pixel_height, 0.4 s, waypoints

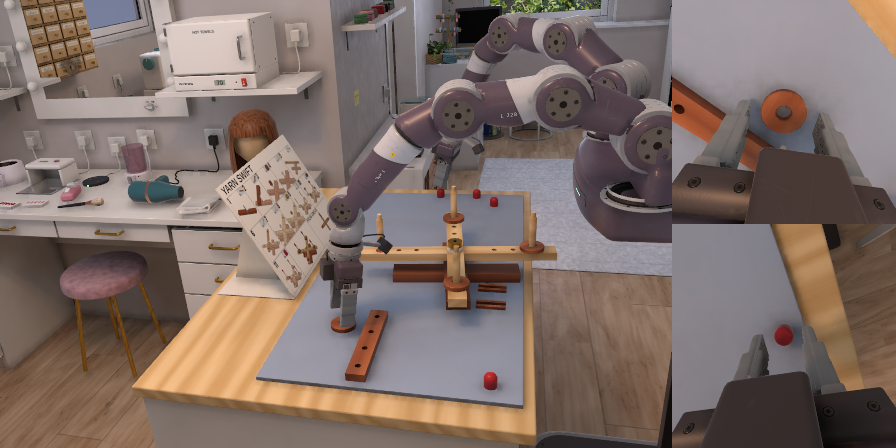R 260 640 1751, -22 97 12, 43 -1 90, 37. L -43 658 1078, -12 99 -4, -25 1 97, 66. Base. Camera 703, -3 40 92, 100 8 0

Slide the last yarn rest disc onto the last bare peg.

R440178064 L343318025500500501500 B500500500
